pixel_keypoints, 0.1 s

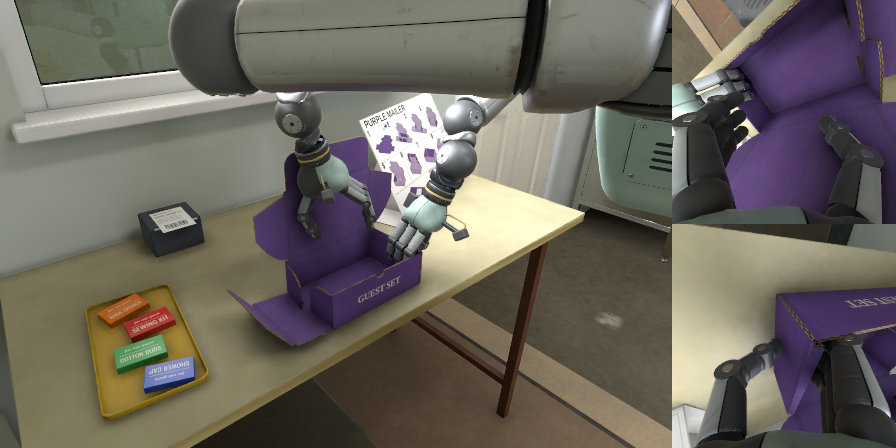R 144 76 940, -37 85 36, -64 4 -76, 4, tips 0 -9 142, 23 14 145, 0 12 145, -23 10 146. L 10 1 856, 30 77 56, -95 30 11, 86, tips 0 51 145, 23 -52 147, 0 -53 147, -23 -51 146. Base. Camera 544, -2 -89 -46

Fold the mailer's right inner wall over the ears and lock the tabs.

R592479500568551497565553502t500515493i500489495m500489495r500485493 L488423511487510510532484515t500494500i500505500m500506500r500505500 B500500500
